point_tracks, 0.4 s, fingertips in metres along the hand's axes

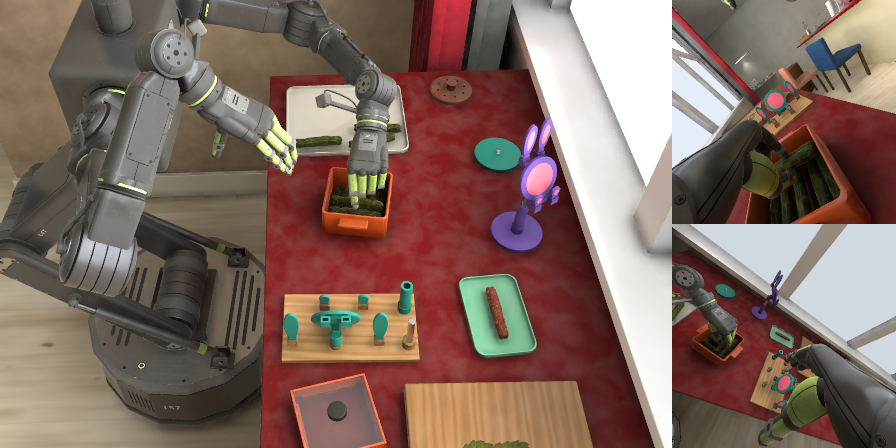R -132 -109 1174, 0 65 76, 99 9 -7, 96, tips 15 -12 123, 21 106 124, 4 106 125, -13 107 122, -28 104 102. L 41 -47 1471, -5 87 49, 14 -48 87, 5, tips 15 -33 124, 16 -61 125, 6 -45 64, -10 -41 58, -22 -41 52. Base. Camera 1142, 0 -65 -76
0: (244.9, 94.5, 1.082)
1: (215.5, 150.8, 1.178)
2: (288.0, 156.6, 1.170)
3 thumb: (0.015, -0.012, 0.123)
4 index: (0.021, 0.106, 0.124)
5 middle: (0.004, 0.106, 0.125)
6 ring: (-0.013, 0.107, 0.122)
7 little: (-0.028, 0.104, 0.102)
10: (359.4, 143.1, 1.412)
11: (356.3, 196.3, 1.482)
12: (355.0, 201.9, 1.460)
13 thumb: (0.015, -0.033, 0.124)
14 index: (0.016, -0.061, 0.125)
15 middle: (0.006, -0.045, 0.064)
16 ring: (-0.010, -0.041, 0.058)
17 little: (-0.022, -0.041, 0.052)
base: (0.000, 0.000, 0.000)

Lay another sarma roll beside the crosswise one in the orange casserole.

0: (244.8, 94.8, 1.082)
1: (215.5, 151.1, 1.177)
2: (288.0, 156.9, 1.169)
10: (358.8, 146.0, 1.411)
11: (355.8, 199.4, 1.480)
12: (354.2, 205.7, 1.455)
13 thumb: (0.015, -0.030, 0.124)
14 index: (0.016, -0.064, 0.125)
17 little: (-0.021, -0.041, 0.052)
